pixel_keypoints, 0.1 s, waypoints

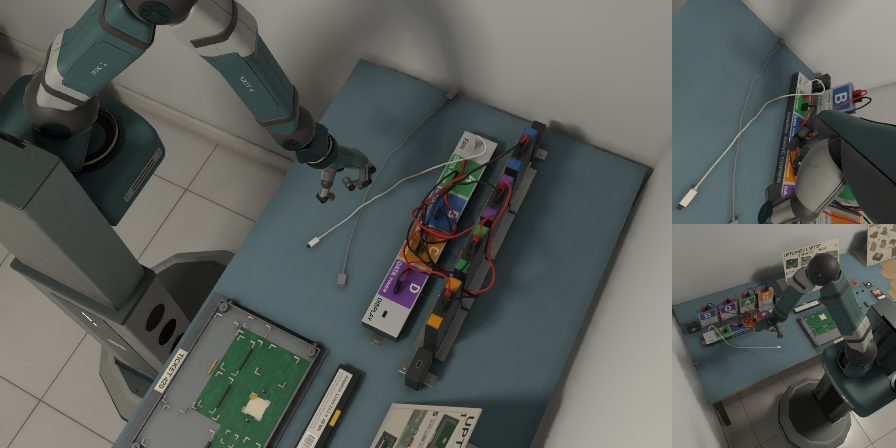R 19 -55 1466, 1 74 67, 86 -34 37, 32, tips 16 15 109, 16 79 109, 6 43 74. Base. Camera 1431, -7 -44 -89

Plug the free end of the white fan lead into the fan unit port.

R495396490475472492498464492t500500500i500499501m500500500
